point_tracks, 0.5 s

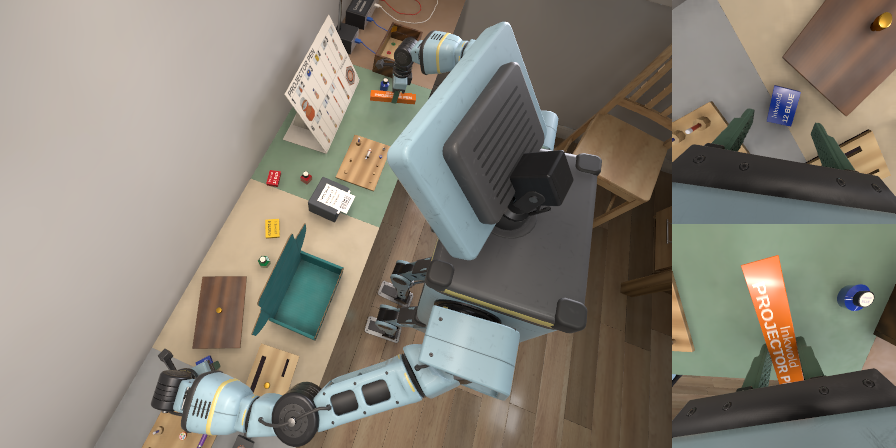R 239 -522 1314, -4 37 93, 8 -92 37, 34. L -388 431 927, -8 27 96, 88 -43 19, 80. Base. Camera 1098, 3 -37 -93
0: (400.1, 71.6, 1.203)
1: (393.4, 100.4, 1.304)
2: (393.5, 90.2, 1.324)
10: (185.3, 380.8, 0.812)
11: (217.3, 363.4, 0.937)
12: (183.8, 381.2, 0.918)
base: (0.000, 0.000, 0.000)

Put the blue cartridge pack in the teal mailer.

0: (399.5, 78.2, 1.134)
1: (393.6, 106.8, 1.238)
2: (391.6, 98.8, 1.252)
10: (192.0, 377.6, 0.858)
11: (221.5, 361.6, 0.983)
12: (189.6, 378.5, 0.964)
